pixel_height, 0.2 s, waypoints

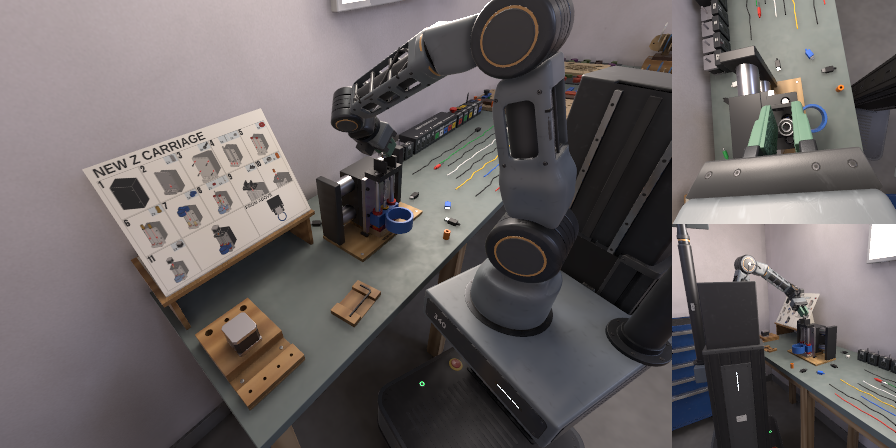R 99 352 777, 49 70 52, 71 2 -70, 21. Base. Camera 637, -5 61 79, 100 8 0

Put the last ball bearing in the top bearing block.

R383147282499500500498
